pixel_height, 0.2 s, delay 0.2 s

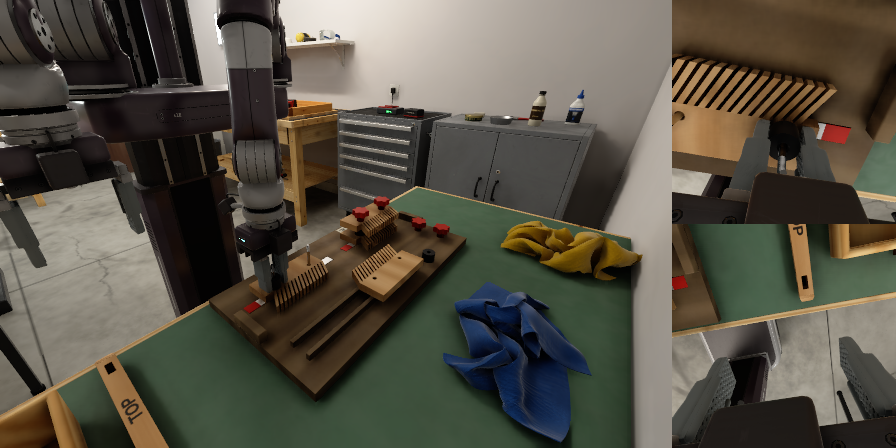R -316 187 333, 0 100 0, -66 0 -75, 94. L -120 345 450, 0 100 1, -65 1 -76, 26. Base. Camera 395, 0 46 89, 100 1 0

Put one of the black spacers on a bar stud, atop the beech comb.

R089236208 L272279049501500499510 B500500500
